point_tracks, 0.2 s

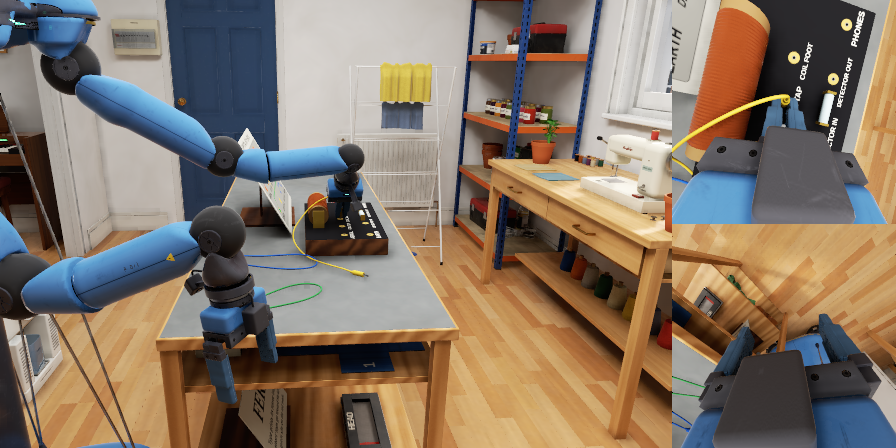R -131 224 751, 14 95 29, -46 32 -83, 94. L 15 -36 1466, -10 60 80, 99 -4 15, 10. Base. Camera 493, 1 -95 -31
0: (232.0, 299.8, 0.716)
1: (269.1, 351.7, 0.798)
2: (223.2, 394.9, 0.703)
10: (344.6, 183.6, 1.371)
11: (345.1, 210.5, 1.469)
12: (334.9, 210.8, 1.464)
base: (0.000, 0.000, 0.000)

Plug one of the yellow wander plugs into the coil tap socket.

0: (232.7, 299.8, 0.716)
1: (269.6, 351.7, 0.799)
2: (223.9, 394.9, 0.704)
10: (344.6, 187.7, 1.375)
11: (343.4, 214.5, 1.472)
12: (336.7, 214.8, 1.469)
